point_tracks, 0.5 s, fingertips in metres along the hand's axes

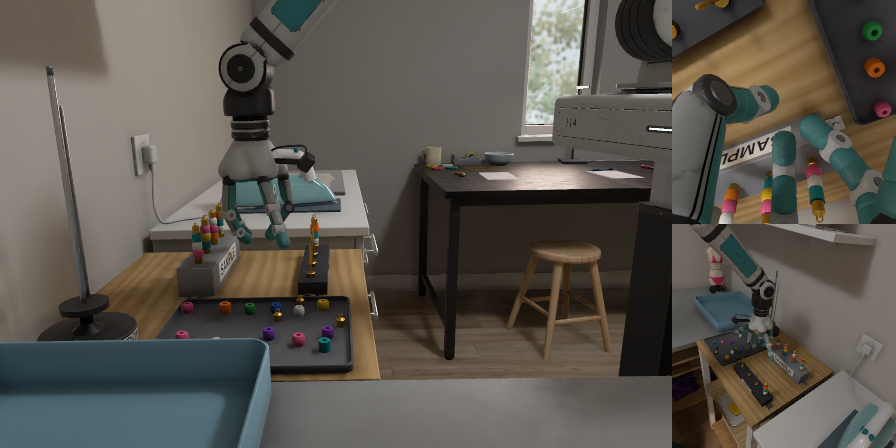R -127 14 821, 2 97 25, -99 6 -15, 23, tips 0 -20 147, 113 -37 129, 11 16 147, -11 16 147, -112 -36 129. Base. Camera 313, -2 -97 -24
0: (251.5, 157.0, 0.791)
1: (269.5, 230.6, 0.824)
2: (242.5, 232.3, 0.817)
3 thumb: (0.000, -0.020, 0.147)
4 index: (0.113, -0.037, 0.129)
5 middle: (0.011, 0.016, 0.147)
6 ring: (-0.011, 0.016, 0.147)
7 little: (-0.112, -0.036, 0.129)
base: (0.000, 0.000, 0.000)

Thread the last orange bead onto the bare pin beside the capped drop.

0: (216.3, 185.7, 0.719)
1: (237.4, 265.0, 0.753)
2: (207.1, 267.7, 0.743)
3 thumb: (0.000, -0.019, 0.147)
5 middle: (0.011, 0.015, 0.146)
